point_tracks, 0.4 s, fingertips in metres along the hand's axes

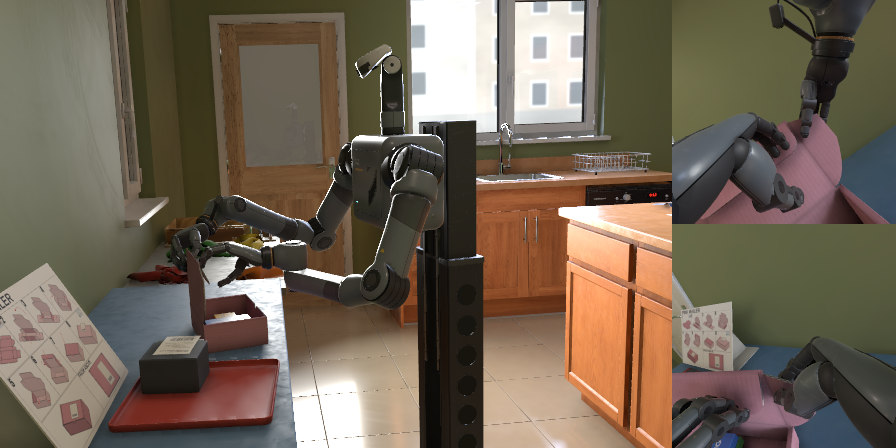R -406 101 1766, 20 75 -63, -97 8 -21, 0, tips 16 39 123, 24 52 125, 6 53 124, -13 54 121. L -328 129 1731, -76 65 0, 64 74 20, 54, tips 17 -11 124, 27 -82 125, 6 -81 125, -16 -84 121. Base. Camera 1351, -4 -99 -16
0: (183.6, 226.9, 1.841)
1: (189.7, 260.0, 1.768)
2: (182.2, 260.6, 1.763)
3 thumb: (0.016, 0.039, 0.123)
4 index: (0.024, 0.052, 0.125)
5 middle: (0.006, 0.053, 0.124)
6 ring: (-0.013, 0.054, 0.121)
10: (246.2, 242.1, 1.731)
11: (221.6, 281.6, 1.738)
12: (202.7, 261.3, 1.723)
13 thumb: (0.017, -0.011, 0.124)
14 index: (0.027, -0.082, 0.125)
15 middle: (0.006, -0.081, 0.125)
16 ring: (-0.016, -0.084, 0.121)
base: (0.000, 0.000, 0.000)

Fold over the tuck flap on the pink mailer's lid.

0: (183.5, 229.2, 1.842)
1: (190.0, 262.4, 1.770)
2: (182.5, 263.1, 1.765)
3 thumb: (0.022, 0.075, 0.103)
4 index: (0.022, 0.030, 0.113)
5 middle: (0.006, 0.042, 0.119)
6 ring: (-0.013, 0.049, 0.119)
10: (254.4, 237.3, 1.730)
11: (229.9, 276.7, 1.741)
12: (210.8, 255.9, 1.728)
13 thumb: (0.016, -0.010, 0.124)
15 middle: (0.006, -0.083, 0.124)
16 ring: (-0.016, -0.081, 0.121)
